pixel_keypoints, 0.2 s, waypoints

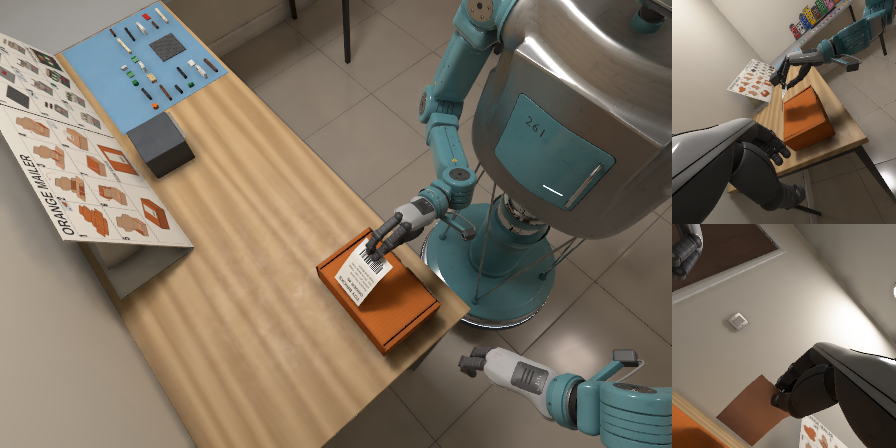R 76 55 782, -70 70 17, -39 -18 -90, 0, tips 15 41 124, 20 51 125, 4 52 125. L 249 241 673, 0 42 91, 87 45 -21, 42, tips 15 -19 124, 21 -75 125, 4 -75 125. Base. Camera 892, -6 -44 -89

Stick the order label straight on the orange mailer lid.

R589479518544547517541545517t500510497i500491496m501496498 L646678532641714524610682528t501500500i500500500m500500500 B500500500
